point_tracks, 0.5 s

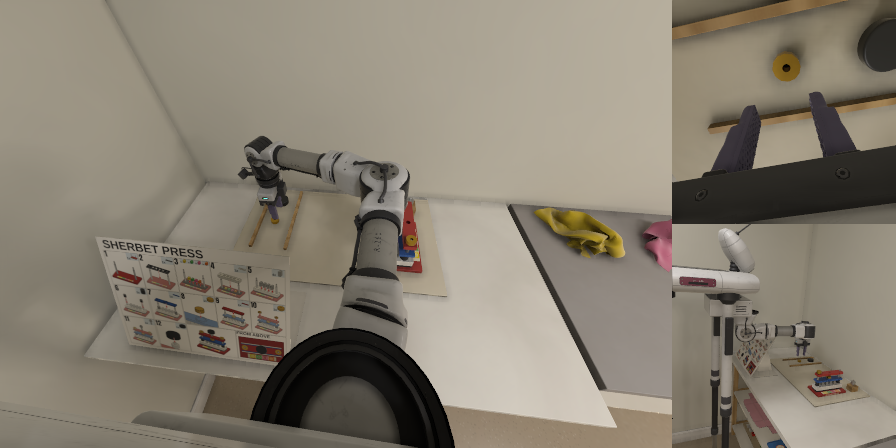R -200 -48 795, 0 65 76, 7 -76 64, 46. Base. Head 7 50. Camera 1460, 0 -64 -77
0: (268.2, 181.2, 0.703)
1: (273.7, 216.0, 0.773)
2: (278.2, 202.1, 0.816)
base: (0.000, 0.000, 0.000)
head: (0.122, 0.871)

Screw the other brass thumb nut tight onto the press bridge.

0: (264.9, 187.8, 0.735)
1: (271.8, 220.7, 0.806)
2: (273.4, 207.0, 0.848)
